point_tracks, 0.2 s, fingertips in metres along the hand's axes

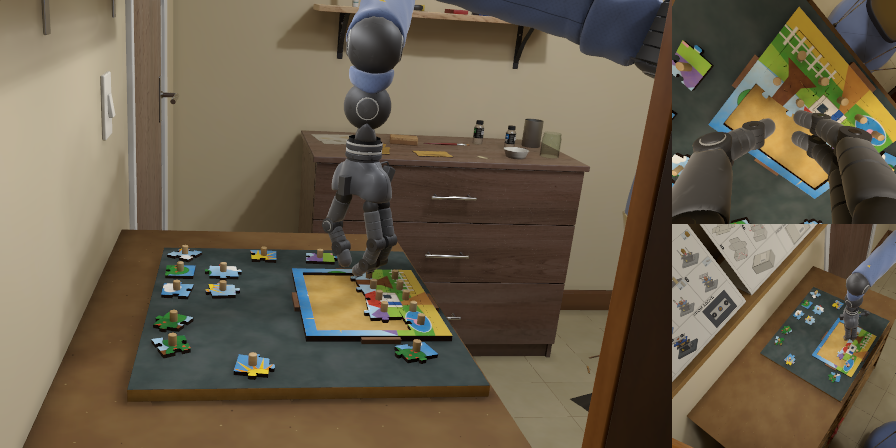R 33 61 1239, -7 95 29, 72 25 -64, 22, tips 0 -23 177, 15 22 178, -15 22 178. Base. Camera 510, 7 -95 -30
0: (359.6, 190.9, 1.203)
1: (345.2, 255.1, 1.252)
2: (363.4, 262.0, 1.225)
3 thumb: (0.000, -0.023, 0.177)
4 index: (0.015, 0.022, 0.178)
5 middle: (-0.015, 0.022, 0.178)
base: (0.000, 0.000, 0.000)

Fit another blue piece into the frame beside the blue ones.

0: (342.4, 180.2, 1.262)
1: (329.2, 241.7, 1.312)
2: (346.5, 248.0, 1.285)
4 index: (0.015, 0.021, 0.178)
